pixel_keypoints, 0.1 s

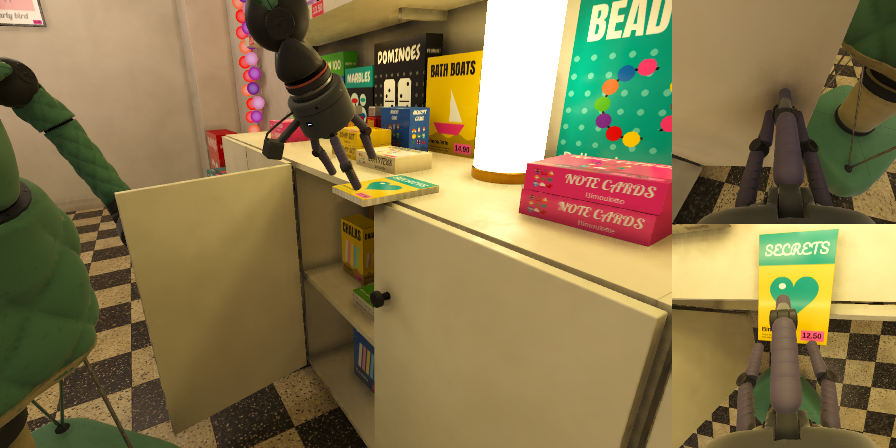R 27 -90 605, 40 65 65, 84 4 -54, 69. L -413 71 837, 60 49 -63, -62 -21 -76, 27. Camera 490, -4 -94 -34

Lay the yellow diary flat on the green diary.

R471331493487422498535414489 L302508499311548511320550487
